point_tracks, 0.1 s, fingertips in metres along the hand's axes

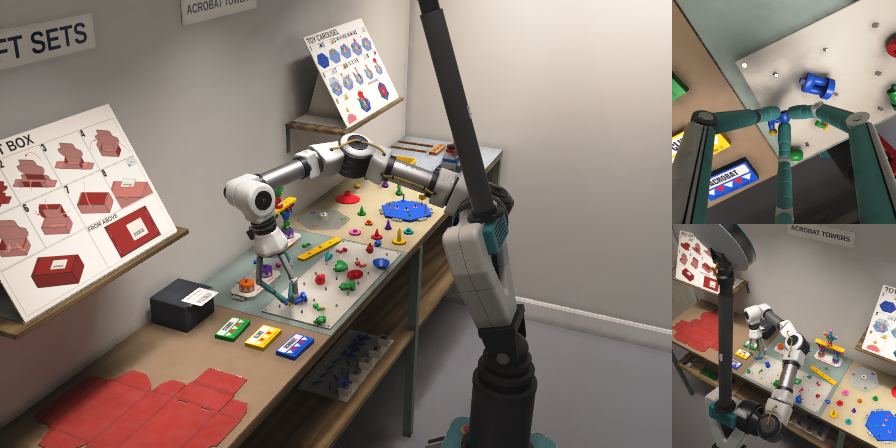R -120 188 1947, 25 86 44, 95 -30 5, 10, tips 0 -11 199, 9 5 199, -10 6 199. Camera 1002, 0 -91 -40
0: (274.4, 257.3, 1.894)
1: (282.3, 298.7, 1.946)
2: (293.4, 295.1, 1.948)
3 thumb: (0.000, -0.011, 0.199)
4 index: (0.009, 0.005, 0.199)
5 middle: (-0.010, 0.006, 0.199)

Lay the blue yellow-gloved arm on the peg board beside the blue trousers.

0: (273.8, 261.7, 1.911)
1: (284.9, 301.8, 1.964)
2: (292.4, 299.6, 1.962)
3 thumb: (0.000, -0.005, 0.197)
4 index: (0.001, 0.001, 0.195)
5 middle: (-0.003, 0.001, 0.196)
